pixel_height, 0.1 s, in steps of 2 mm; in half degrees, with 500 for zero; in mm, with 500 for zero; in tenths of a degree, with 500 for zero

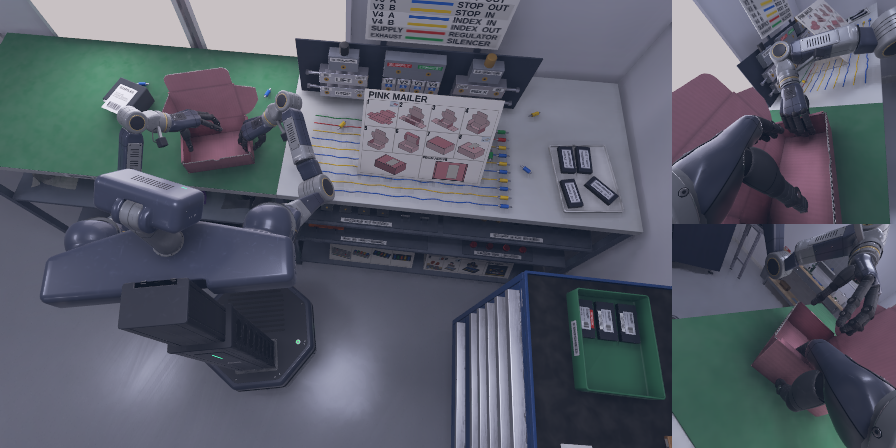R -307 1270 821, -20 98 -4, -94 -20 -26, 2, tips 18 45 120, 22 63 124, 4 61 123, -12 61 121, -27 62 109. L -446 1167 793, 24 97 1, -79 20 -58, 96, tips 15 12 123, 22 -104 125, 4 -105 126, -12 -106 122, -28 -103 103. Base. Camera 2140, -1 92 38, 100 1 0

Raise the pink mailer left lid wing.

R253149428499500498498t502524487i498483493m501492497r500497499l499500500 L209136482502516521499t501500500i499500500m500499500r500499500l500499499 B500500500
